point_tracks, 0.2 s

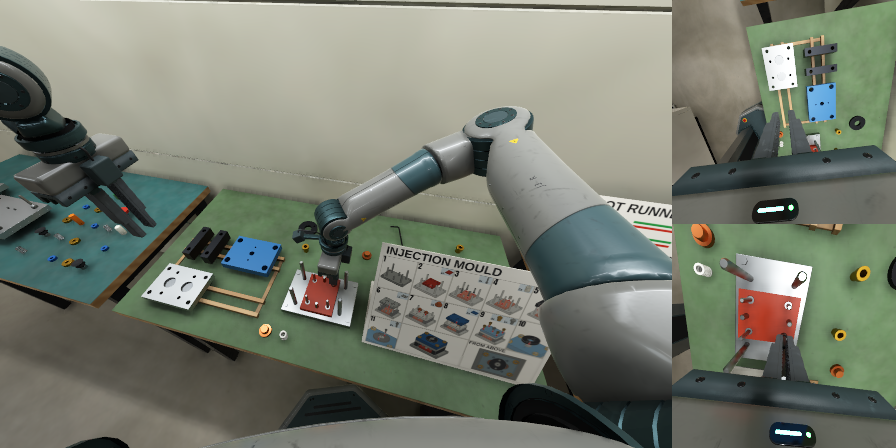R -6 164 672, 0 67 74, 24 -72 65, 7. L -397 5 459, 0 67 74, 24 -72 65, 17. Base. Camera 1542, 0 -67 -74
0: (332.7, 255.3, 0.583)
1: (331.8, 281.7, 0.664)
2: (334.0, 273.9, 0.681)
10: (94.4, 177.2, 0.370)
11: (148.0, 218.9, 0.471)
12: (133.7, 231.9, 0.447)
base: (0.000, 0.000, 0.000)

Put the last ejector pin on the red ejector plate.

0: (332.7, 256.4, 0.587)
1: (332.1, 281.6, 0.669)
2: (333.7, 275.8, 0.682)
10: (94.2, 177.2, 0.369)
11: (147.9, 218.9, 0.471)
12: (133.6, 231.9, 0.447)
